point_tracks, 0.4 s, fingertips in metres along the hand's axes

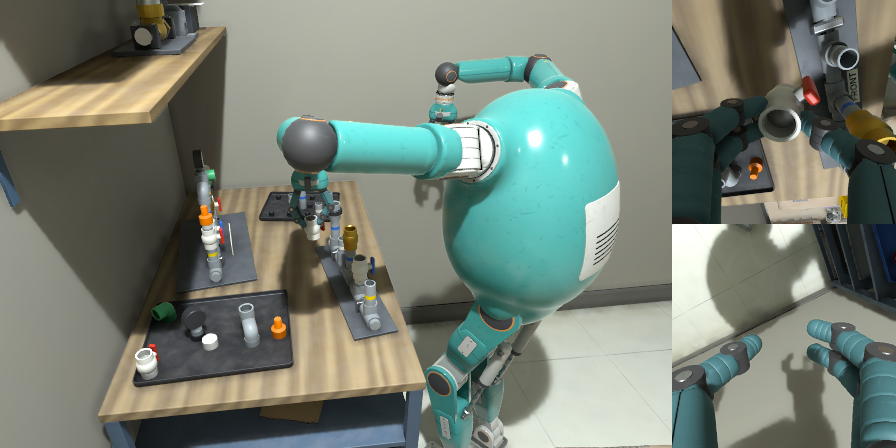R 350 -264 1554, 2 87 49, -95 -13 27, 38, tips 0 -28 145, 12 27 147, -12 27 146. L -60 -10 1170, 3 87 49, 100 1 -8, 22, tips 0 19 144, 12 -21 146, -12 -20 146. Base. Camera 745, -3 -87 -49
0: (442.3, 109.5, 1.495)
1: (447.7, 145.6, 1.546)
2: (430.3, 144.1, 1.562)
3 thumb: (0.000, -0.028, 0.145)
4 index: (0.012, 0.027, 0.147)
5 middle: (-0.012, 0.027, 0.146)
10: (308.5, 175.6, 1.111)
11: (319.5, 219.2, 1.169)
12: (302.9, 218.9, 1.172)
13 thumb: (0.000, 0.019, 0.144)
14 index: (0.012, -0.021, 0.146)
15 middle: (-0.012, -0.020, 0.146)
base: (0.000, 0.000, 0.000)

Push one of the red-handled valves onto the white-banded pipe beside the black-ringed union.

0: (442.3, 109.7, 1.496)
1: (447.6, 145.7, 1.547)
2: (430.3, 144.2, 1.562)
3 thumb: (0.000, -0.027, 0.145)
10: (338.7, 171.7, 1.146)
11: (344.8, 215.3, 1.199)
12: (335.4, 213.2, 1.211)
13 thumb: (0.000, -0.009, 0.129)
14 index: (0.012, 0.005, 0.135)
15 middle: (-0.012, 0.006, 0.135)
